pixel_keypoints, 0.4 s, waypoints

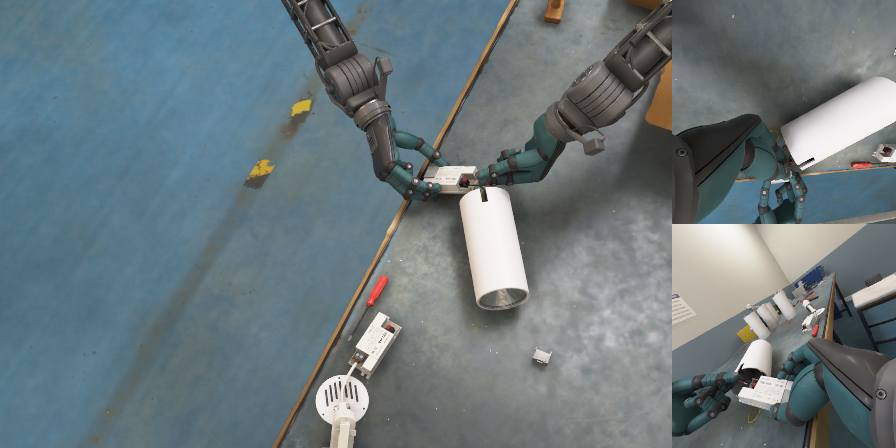R 165 -78 1547, 89 45 8, -37 81 -45, 34, tips 15 21 124, 24 70 125, 6 70 125, -10 44 56. L 237 -72 1487, -93 31 16, -29 -43 -86, 0, tips 11 -42 125, 17 -50 125, 7 -44 68, -10 -41 60. Base. Camera 1352, -8 -49 -87

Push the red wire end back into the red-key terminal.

R534379500603414498594442503t504538486i497479493m499482493 L720398504t505493498i500504499m500500499r500500500 B500500500
